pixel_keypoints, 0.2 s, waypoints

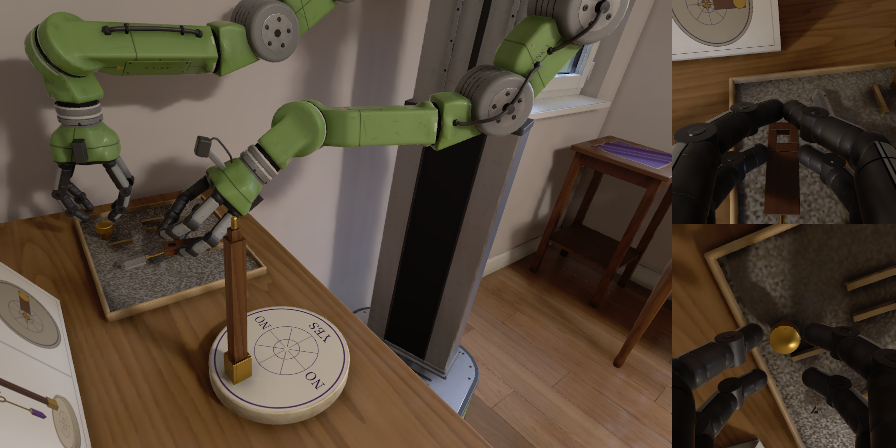R -397 -25 707, -9 87 49, 95 -7 29, 26, tips 19 -21 147, 18 21 147, -18 21 147, -18 -21 147. L -241 17 631, -76 65 -3, -44 -48 76, 0, tips 18 5 146, 18 -7 146, -18 -18 147, -18 18 147. Camera 430, 10 -86 -49

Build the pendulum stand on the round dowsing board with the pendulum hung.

R251374500248478499282475501t500500500i500500500m500500500r500500500 L402427472339503469342513468t500498499i500504498m500506498r500494498
